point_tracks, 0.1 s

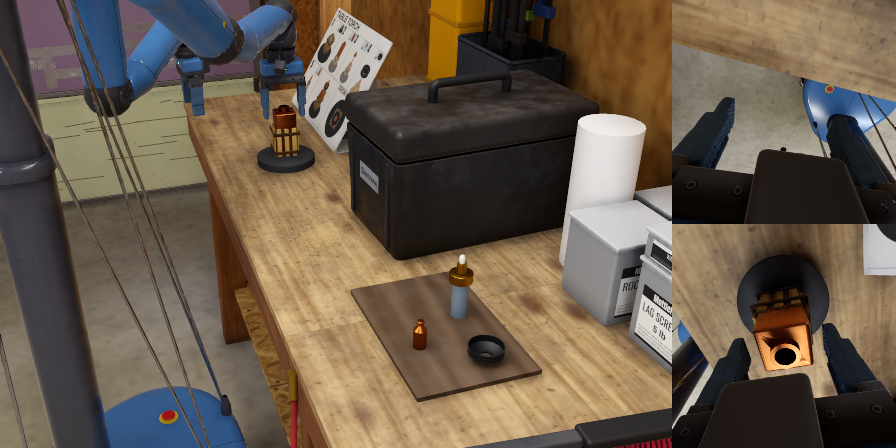R -123 -266 1791, 2 88 47, 97 -12 19, 74. L -351 -296 1876, 2 88 48, 37 44 -82, 94. Base. Camera 728, -1 -88 -47
0: (280.3, 60.1, 1.735)
1: (263.2, 112.0, 1.782)
2: (302.4, 108.4, 1.800)
10: (187.3, 55.2, 1.818)
11: (198.0, 110.3, 1.829)
12: (188.0, 95.9, 1.922)
base: (0.000, 0.000, 0.000)

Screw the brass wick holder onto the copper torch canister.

0: (279.6, 41.0, 1.711)
1: (262.4, 94.3, 1.757)
2: (302.1, 90.5, 1.776)
10: (187.2, 55.2, 1.818)
11: (197.9, 110.3, 1.829)
12: (188.0, 95.9, 1.922)
